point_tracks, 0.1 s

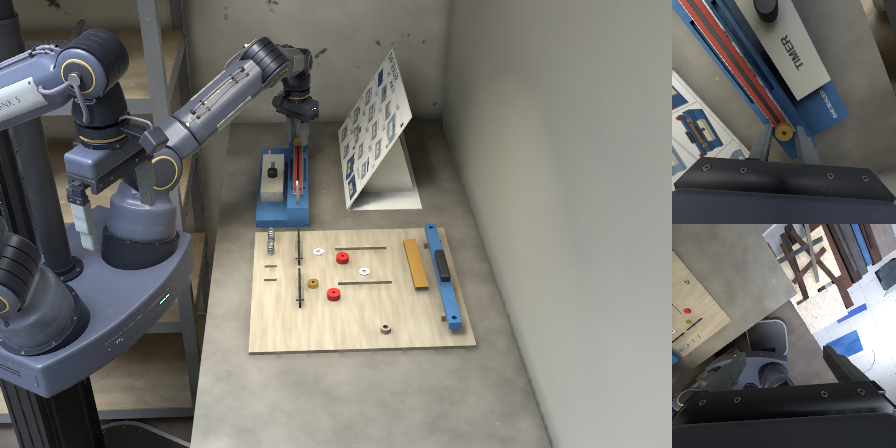R -294 -9 1106, -1 83 56, -45 50 -74, 110. L -102 -230 2198, 0 83 56, -80 -34 49, 31. Base. Camera 1138, 0 -83 -56
0: (105.0, 138.5, 1.039)
1: (148.2, 193.9, 1.155)
2: (86.3, 241.4, 1.058)
10: (296.1, 97.4, 2.131)
11: (289.8, 135.3, 2.211)
12: (304.7, 140.7, 2.186)
base: (0.000, 0.000, 0.000)

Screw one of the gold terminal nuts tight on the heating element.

0: (104.9, 138.6, 1.039)
1: (148.2, 193.9, 1.155)
2: (86.3, 241.4, 1.059)
10: (296.2, 97.5, 2.131)
11: (292.1, 137.0, 2.203)
12: (302.5, 139.2, 2.193)
